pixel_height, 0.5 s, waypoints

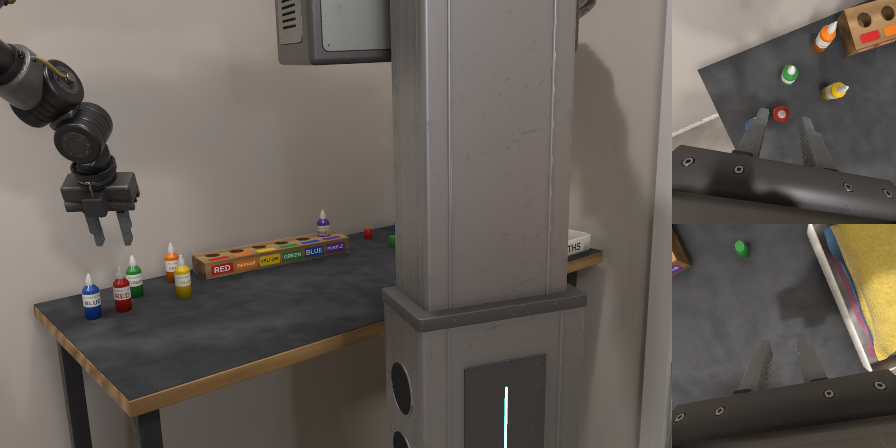R 207 297 1422, -7 98 19, 93 0 36, 30. L -393 289 1187, -1 91 42, 100 2 0, 38. Base. Camera 425, -1 23 97, 100 4 0

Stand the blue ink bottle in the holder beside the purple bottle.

R443199128 L084253119495468498500 B500500500
